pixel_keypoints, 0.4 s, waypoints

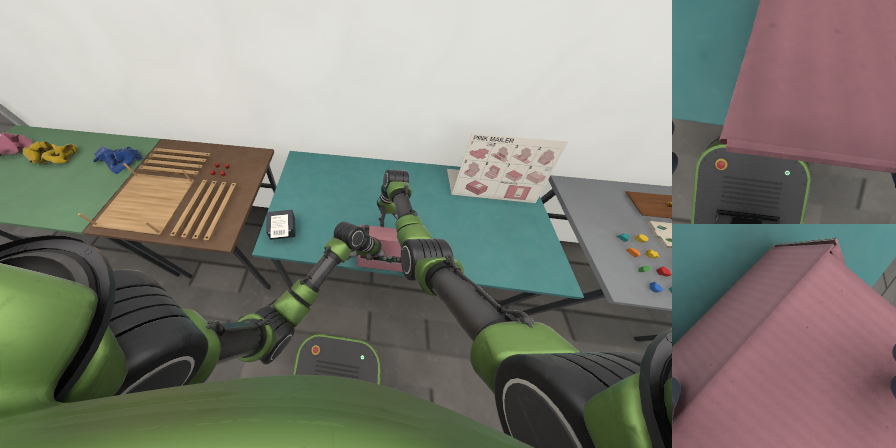R 252 20 947, 38 82 43, 63 12 -77, 126, tips 0 -74 146, 12 74 147, -12 74 147. L 116 128 890, 2 40 92, 100 6 -5, 126, tips 0 76 145, 12 -74 146, -12 -74 147. Base. Camera 1729, 0 -53 -85

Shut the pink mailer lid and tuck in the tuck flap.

R553471496545502500573514503t500503501i500500500m500500500 L531532505544548505511544504t500500500i500500500 B500500500
